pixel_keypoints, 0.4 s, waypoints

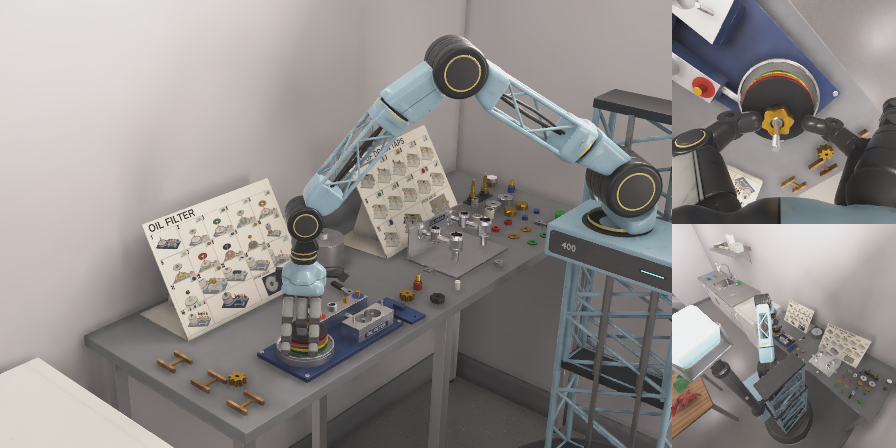R -73 240 2200, -1 91 41, -6 40 -91, 48, tips 0 -39 158, 30 124 157, 0 33 159, -30 125 157. Base. Camera 1209, 1 -91 -41

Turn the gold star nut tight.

R480593488480653487478673489t500505498m500501500r500499501 B500500500
